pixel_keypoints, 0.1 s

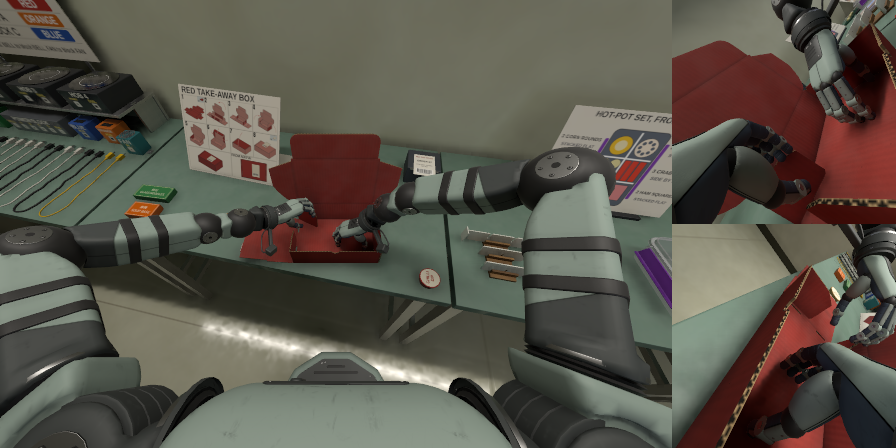R 47 64 688, 10 59 80, -97 -12 21, 66, tips 13 0 104, 18 79 105, 3 79 105, -11 79 102. L -91 -13 682, 35 28 89, -70 71 5, 34, tips 13 -16 105, 18 -63 105, 3 -63 106, -12 -73 102. Base. Head 0 54. Camera 1433, 0 -59 -81

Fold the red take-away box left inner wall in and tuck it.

R512500516530537507501532514t500500500i500497500m501510501r500500500 L437462475453500476470479470t500507500i500494500m500494500r501495499 B500500500
